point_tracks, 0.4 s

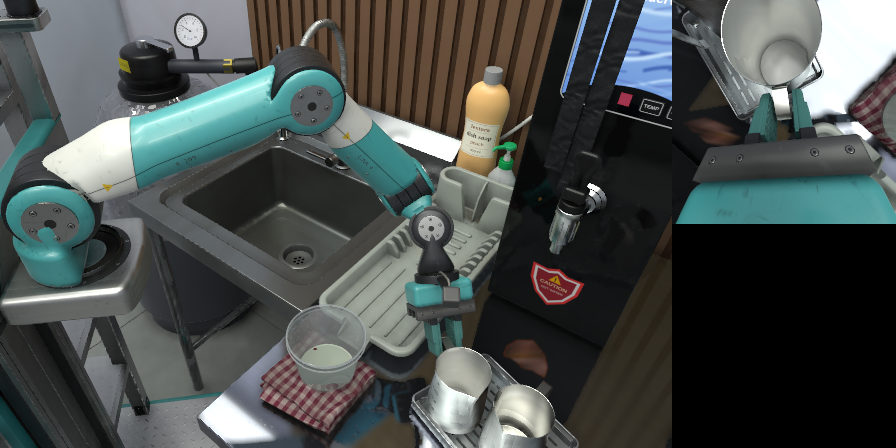R 173 192 820, 13 99 3, -98 13 -17, 22. Camera 1554, 0 -78 -63
0: (434.8, 268.9, 0.816)
1: (456.1, 341.3, 0.824)
2: (431.5, 345.7, 0.817)

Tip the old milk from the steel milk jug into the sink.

0: (434.8, 268.7, 0.816)
1: (449.7, 342.3, 0.822)
2: (437.8, 344.4, 0.819)
